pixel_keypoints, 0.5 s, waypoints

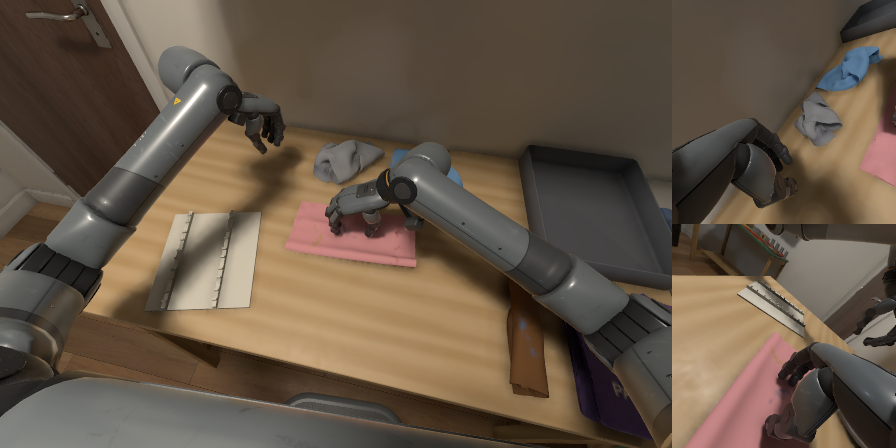R 37 11 670, -3 56 83, -98 -17 8, 52, tips 17 13 123, 27 80 125, 6 81 125, -16 81 121. L -149 -179 679, 1 58 82, -61 65 -45, 18, tips 17 -29 124, 25 -64 125, 6 -64 124, -14 -64 121. Base. Head 8 55. Camera 580, 0 -57 -82

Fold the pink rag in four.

R519456505533513504499504505t500500500i500500500m500500500r500500500 L420303500425386497439369502t500501500i500499501m500500500r500500500 B500500500
